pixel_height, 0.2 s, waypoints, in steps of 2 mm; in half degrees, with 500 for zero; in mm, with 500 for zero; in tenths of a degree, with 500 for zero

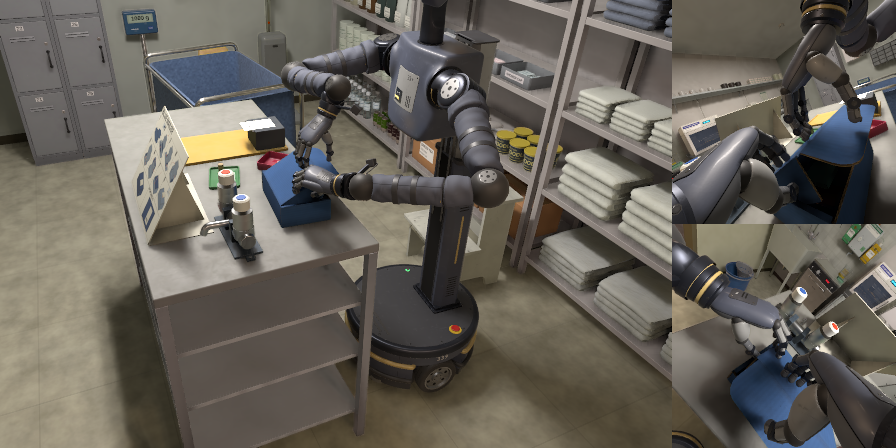R -37 746 1469, 9 99 7, -78 12 -61, 63, tips 15 8 124, 21 86 125, 4 85 125, -12 86 122, -27 88 109. L -63 788 1387, -38 77 51, 77 57 -29, 31, tips 15 -24 124, 21 -70 126, 4 -69 125, -13 -64 122, -28 -66 109. Base. Camera 1748, 1 55 84, 100 -2 0

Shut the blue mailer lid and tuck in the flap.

R317162501t500499500i500500500m500500500r500500500 L306183490499500499499t501500500i500502500m500500500r500500500l500499500 B500500500
